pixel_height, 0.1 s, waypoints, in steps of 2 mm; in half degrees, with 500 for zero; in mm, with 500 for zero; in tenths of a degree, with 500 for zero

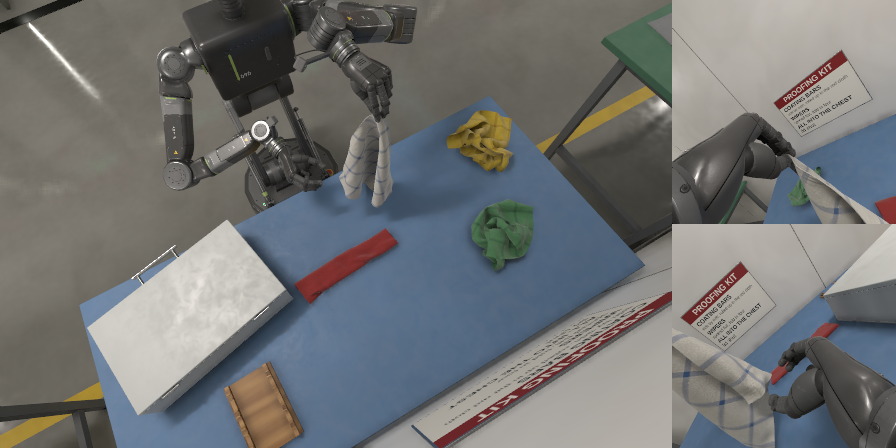R -114 1008 578, 96 24 -17, -17 0 -99, 45, tips 15 17 125, 24 77 125, 6 76 125, -10 40 66, -22 39 60. L 54 721 567, 37 82 -44, -53 57 63, 0, tips 14 -42 124, 24 -48 125, 6 -48 126, -10 -43 56, -22 -42 51. Base. Camera 2019, -6 92 38, 100 6 0

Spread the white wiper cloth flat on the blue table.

R318174505500500500499t500500500i500500500m500499500r500500500l500500499 L378114649500497500500t504472487i495515493m498514492r500500500l501501501 B500500500
